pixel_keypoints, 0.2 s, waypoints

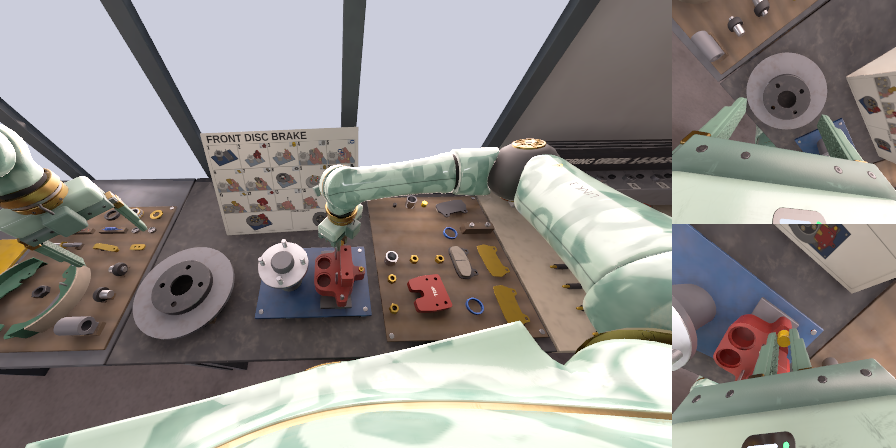R 11 50 601, -1 59 81, 62 -63 46, 17. L -438 34 433, 0 59 81, 69 -59 43, 100. Base. Head -12 54. Camera 594, 0 -59 -81

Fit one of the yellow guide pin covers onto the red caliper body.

R504488514501532519505524505 L209462501 B500500500
